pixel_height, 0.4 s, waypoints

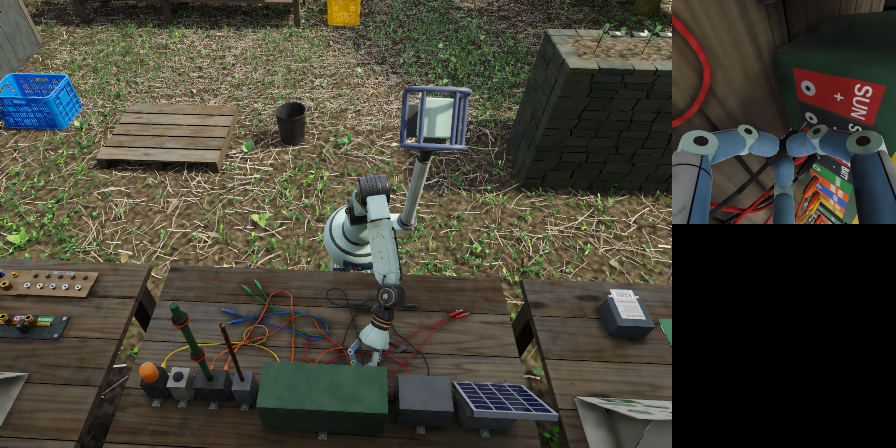R 81 1319 589, -35 68 -64, -66 -67 -36, 10, tips 0 -14 132, 11 5 132, -12 7 132. Base. Camera 1359, 0 74 67, 100 0 0

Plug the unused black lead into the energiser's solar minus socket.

R362370041499500500490t500506496i499500500m507492493 B500500500
